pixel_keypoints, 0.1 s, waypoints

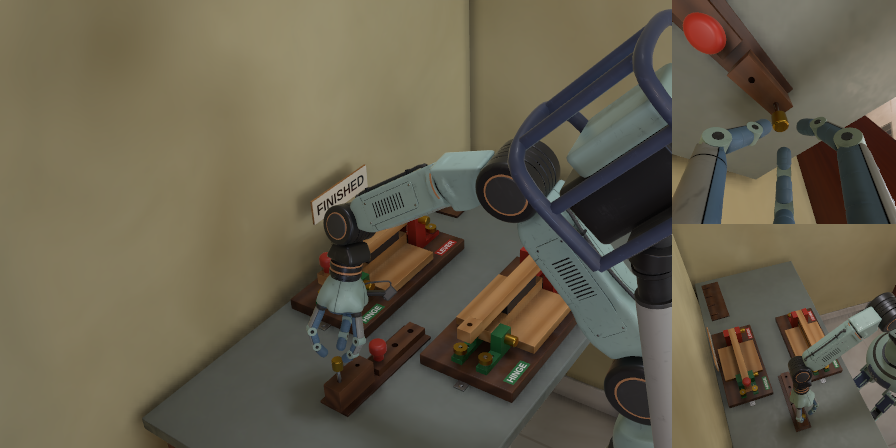R 2 234 1562, -10 94 32, -30 28 -91, 34, tips 0 -25 147, 22 13 147, -21 12 146. Base. Camera 1150, -9 -85 -52

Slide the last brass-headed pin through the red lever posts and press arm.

R507610507503689506496705509t500500500i500499499m500500500 B500500500
